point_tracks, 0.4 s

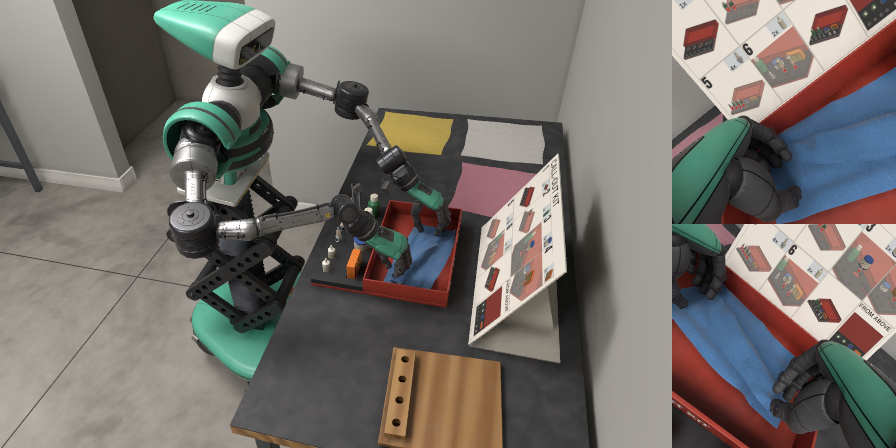R 141 100 1323, 8 72 69, 99 3 -16, 5, tips 15 37 124, 21 57 125, 4 57 125, -12 57 122, -27 59 109. L 256 15 1467, 9 84 54, -93 -13 36, 30, tips 15 -25 124, 21 -69 125, 4 -70 126, -13 -70 122, -27 -72 109. Base. Camera 975, -5 -78 -63
0: (391.3, 228.7, 1.240)
1: (386.9, 263.1, 1.325)
2: (396.9, 263.5, 1.321)
3: (0.015, 0.037, 0.124)
4: (0.021, 0.057, 0.125)
5: (0.004, 0.057, 0.125)
6: (-0.012, 0.057, 0.122)
7: (-0.027, 0.059, 0.109)
10: (428.3, 190.4, 1.402)
11: (419.2, 227.4, 1.475)
12: (437.2, 229.7, 1.458)
13: (0.015, -0.025, 0.124)
14: (0.021, -0.069, 0.125)
15: (0.004, -0.070, 0.126)
16: (-0.013, -0.070, 0.122)
17: (-0.027, -0.072, 0.109)
base: (0.000, 0.000, 0.000)

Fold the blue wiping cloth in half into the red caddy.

0: (391.5, 228.9, 1.240)
1: (387.0, 263.2, 1.325)
2: (397.2, 263.7, 1.321)
10: (424.0, 191.5, 1.407)
11: (414.9, 228.2, 1.481)
12: (433.5, 230.6, 1.463)
13: (0.015, -0.022, 0.125)
16: (-0.013, -0.071, 0.122)
